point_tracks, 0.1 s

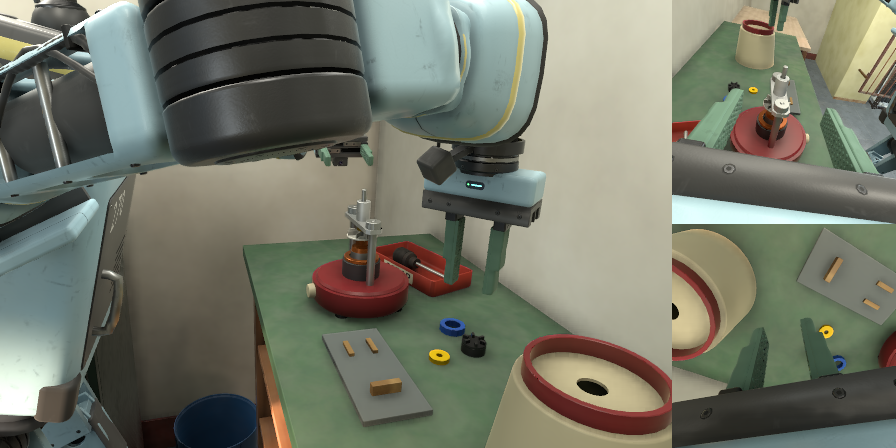R 148 58 522, -3 95 30, -82 -20 54, 33. L 26 -130 960, 17 46 -87, -98 3 -18, 75. Base. Camera 399, 3 -95 -30
0: (483.6, 167.3, 0.486)
1: (493.9, 281.8, 0.508)
2: (447.3, 269.6, 0.536)
10: (337.3, 139.7, 1.064)
11: (324.3, 158.6, 0.951)
12: (370.7, 158.1, 0.968)
base: (0.000, 0.000, 0.000)

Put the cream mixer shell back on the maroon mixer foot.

0: (515.6, 179.5, 0.439)
1: (526.2, 301.2, 0.469)
2: (471.1, 294.1, 0.481)
10: (337.3, 139.9, 1.064)
11: (324.3, 158.8, 0.952)
12: (370.7, 158.4, 0.968)
